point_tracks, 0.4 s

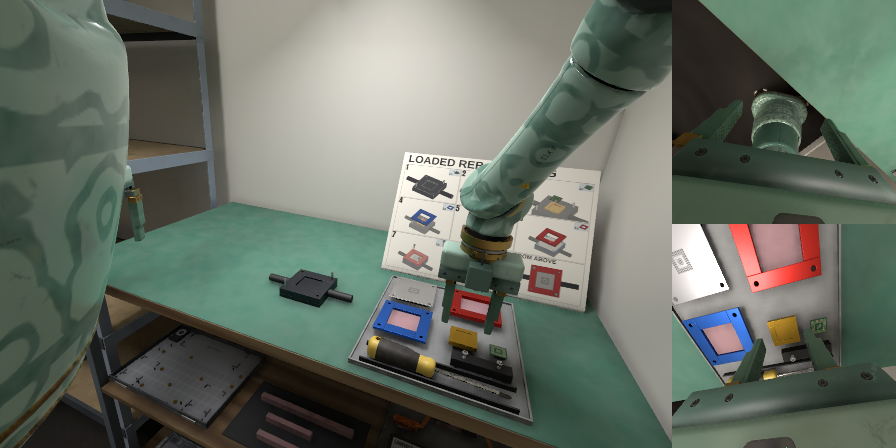R 213 155 525, -6 94 34, 92 18 -35, 54. L -419 17 583, -5 94 34, 99 1 12, 110. Base. Camera 1190, 5 -94 -35
0: (481.5, 251.1, 0.484)
1: (442.4, 311.8, 0.538)
2: (490.7, 324.8, 0.513)
10: (88.3, 165.9, 0.542)
11: (140.8, 232.6, 0.591)
12: (63.1, 232.1, 0.576)
base: (0.000, 0.000, 0.000)

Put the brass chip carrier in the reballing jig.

0: (479.5, 263.1, 0.492)
1: (440.6, 321.7, 0.546)
2: (488.0, 335.2, 0.520)
10: (88.3, 166.0, 0.542)
11: (140.8, 232.6, 0.591)
12: (63.1, 232.1, 0.576)
